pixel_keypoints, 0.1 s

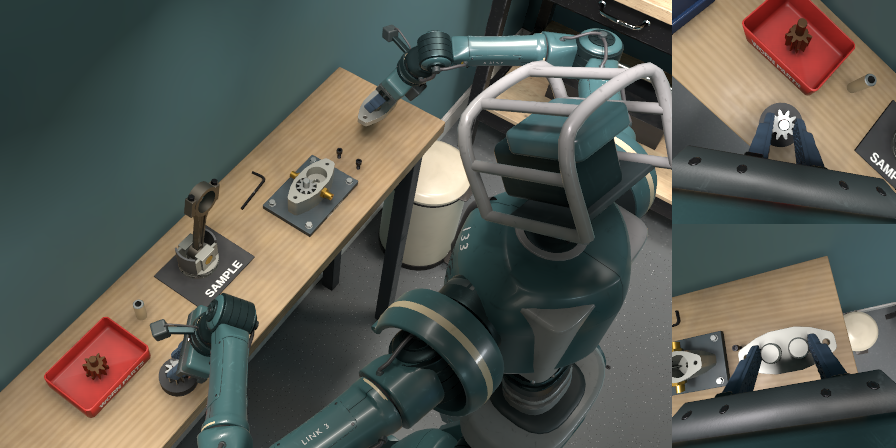R 92 -264 1686, -44 27 86, 58 -65 50, 61. L -269 237 1375, -53 46 71, 8 -81 58, 26. Base. Camera 1320, 4 -58 -81

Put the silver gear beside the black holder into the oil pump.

R573272500533324501553295498 L371669499342699494340715505 B500500500
